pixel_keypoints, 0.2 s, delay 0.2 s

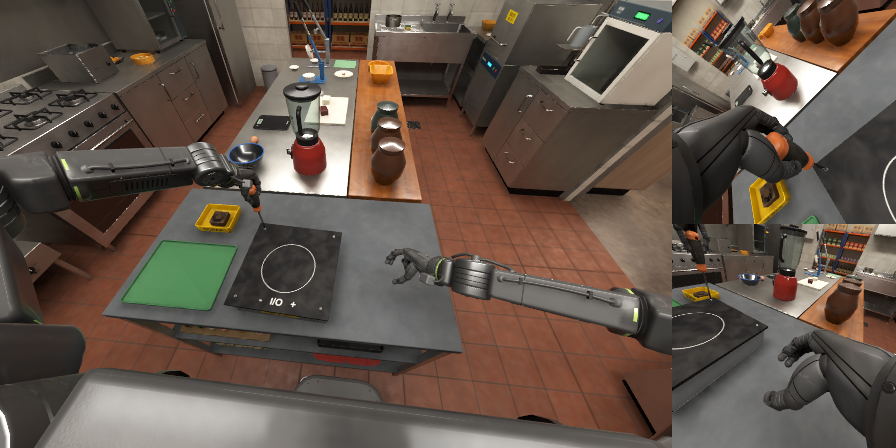R 153 126 601, -52 57 64, -11 -78 61, 44, tips 13 11 105, 20 68 105, 6 68 105, -8 34 55, -18 33 50. L -245 -83 663, -1 64 77, -18 76 -63, 25, tips 14 -19 104, 20 -57 106, 5 -57 105, -9 -36 47, -18 -35 43. Base. Head 6 52. Camera 722, 0 -62 -78

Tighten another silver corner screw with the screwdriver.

R590535501559585501553553501t500500500i500500500r500500499l500500500 L401407497410461513420455486t500480494i499509498m500511496r500500500l500500500 B500500500
